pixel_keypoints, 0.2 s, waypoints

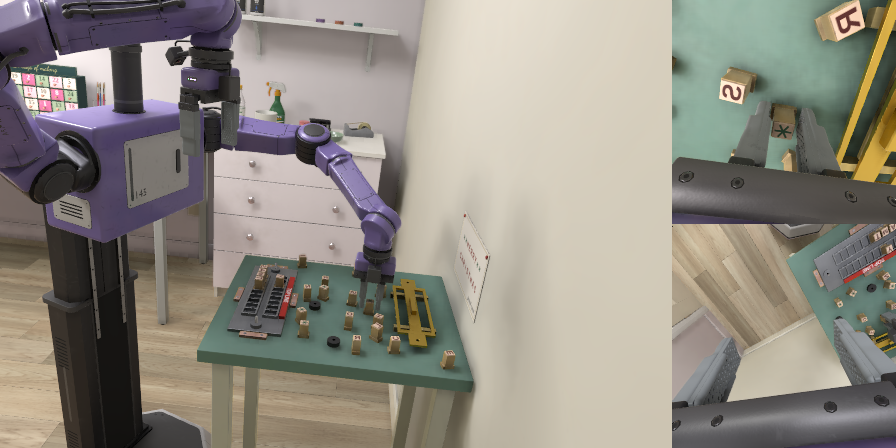R -212 -138 853, -10 92 38, 40 -31 86, 94. L 84 194 1241, -10 92 37, 99 14 -9, 28. Base. Camera 666, 10 -92 -38

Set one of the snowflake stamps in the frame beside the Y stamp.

R375269500 L539550500537616501529614499 B500500500
